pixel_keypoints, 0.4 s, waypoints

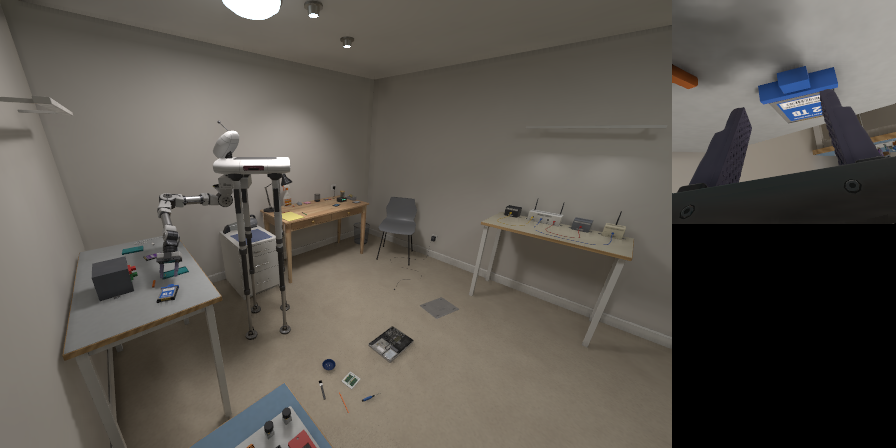R -897 274 1365, 19 91 -36, 95 -8 29, 55. Base. Camera 784, 2 -94 -33

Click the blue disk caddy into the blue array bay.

R334544499326577499342574502 B500500500
